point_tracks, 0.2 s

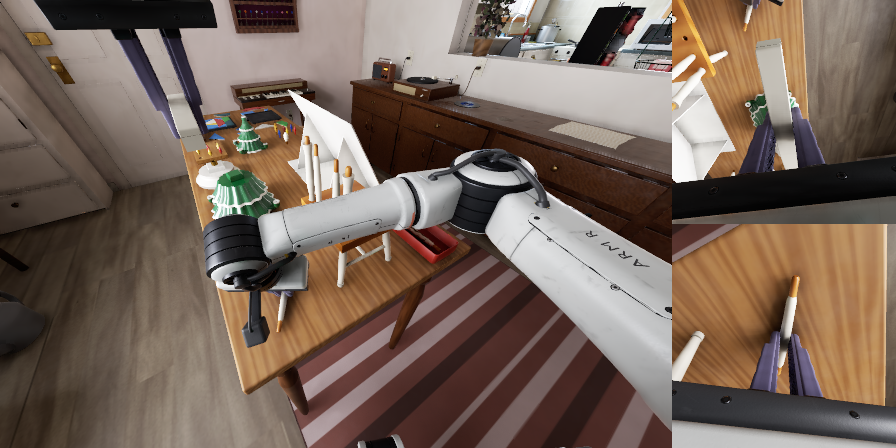R -110 140 478, -1 44 90, -100 1 -1, 12. L -211 -142 320, -18 50 85, -85 35 -39, 21. Base. Head -8 42. Camera 442, 0 -74 -67
0: (268.9, 276.0, 0.370)
1: (291.1, 288.6, 0.478)
2: (275.8, 288.9, 0.478)
10: (139.7, 14.9, 0.218)
11: (170.6, 125.9, 0.312)
12: (202.3, 120.7, 0.327)
base: (0.000, 0.000, 0.000)
head: (-0.140, 0.733)

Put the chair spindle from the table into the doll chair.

0: (265.9, 264.7, 0.345)
1: (286.5, 281.5, 0.452)
2: (276.4, 281.6, 0.452)
10: (139.4, 14.4, 0.218)
11: (178.8, 124.3, 0.315)
12: (194.4, 121.8, 0.323)
